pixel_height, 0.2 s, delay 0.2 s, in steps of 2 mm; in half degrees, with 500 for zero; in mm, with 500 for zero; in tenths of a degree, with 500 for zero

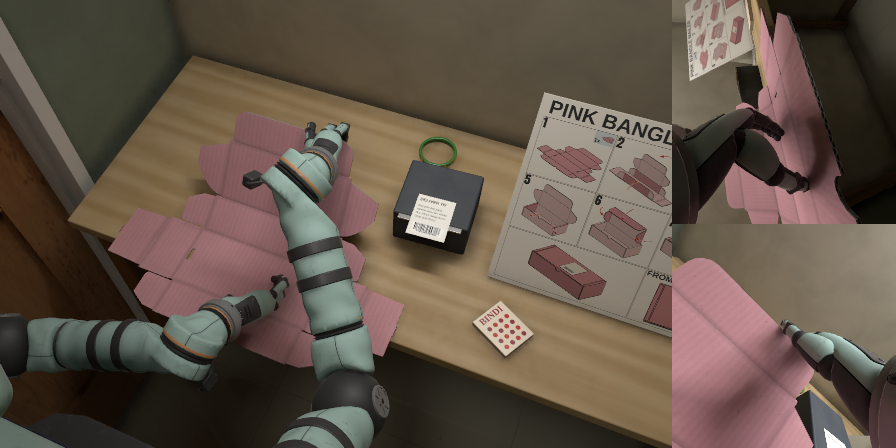R -51 848 675, 5 96 28, 37 -28 89, 0, tips 53 81 67, 19 62 87, 4 71 93. L -174 952 507, -21 69 69, -95 4 -32, 64, tips 9 -1 105, 13 -79 105, 3 -77 106. Base. Camera 1743, -4 83 55, 100 5 0

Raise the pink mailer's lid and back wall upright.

R306180473494483522500t501499500i500501500m501500500 L253293392496500503484t503498501i505503501m500500500 B500500500
